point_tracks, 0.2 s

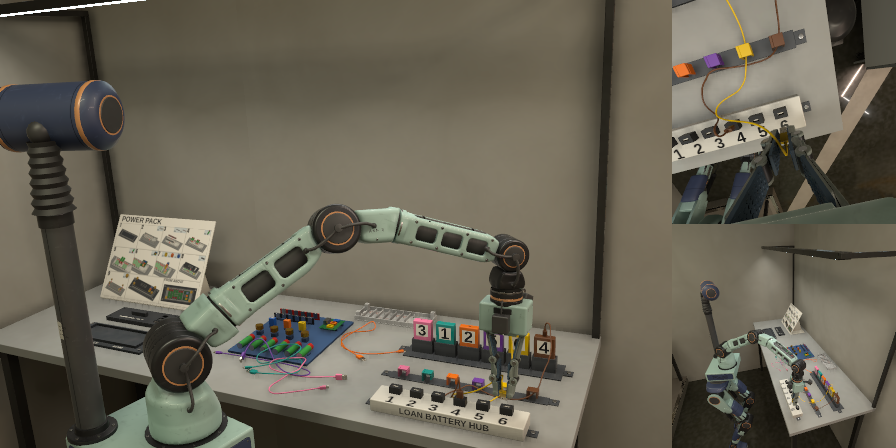R 344 332 1362, 2 98 18, 89 7 -46, 14. Base. Camera 1644, -6 -96 -26
0: (504.5, 329.1, 1.340)
1: (494.7, 383.6, 1.369)
2: (511.3, 386.5, 1.354)
base: (0.000, 0.000, 0.000)

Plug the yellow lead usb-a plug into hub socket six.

0: (501.8, 328.9, 1.342)
1: (495.5, 383.9, 1.368)
2: (505.2, 385.6, 1.359)
base: (0.001, -0.004, 0.000)
